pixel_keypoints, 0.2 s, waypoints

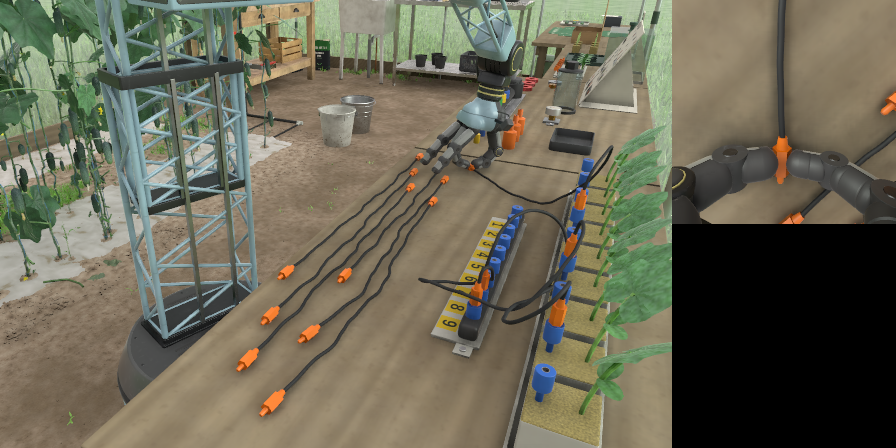R 339 -145 1367, -16 90 41, -93 -1 -36, 6, tips 0 -17 158, 30 111 168, 0 12 160, -30 111 167. Base. Camera 495, 1 -89 -45

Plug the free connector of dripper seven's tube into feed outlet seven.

R644345500634414499628414501t500512493i500497502m500480488r500494503 B500500500
